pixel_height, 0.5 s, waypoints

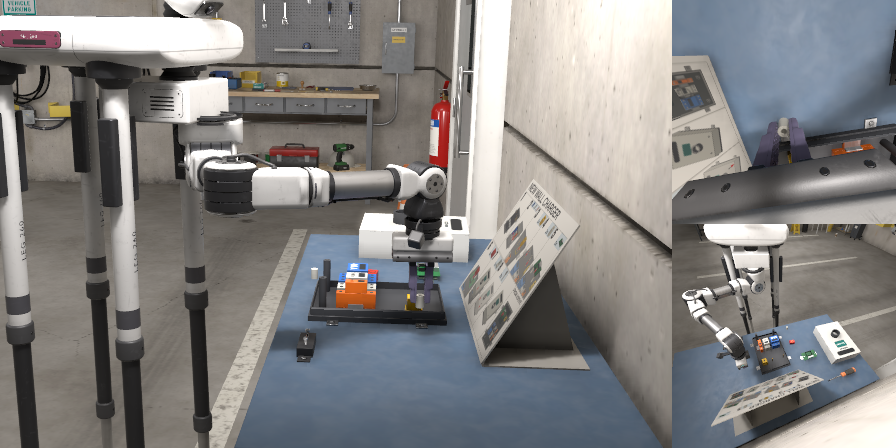R 167 494 1416, 0 100 0, -100 0 2, 15. Base. Camera 584, 0 24 97, 100 -1 0

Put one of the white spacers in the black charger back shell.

R414258107501503500497 B500500500
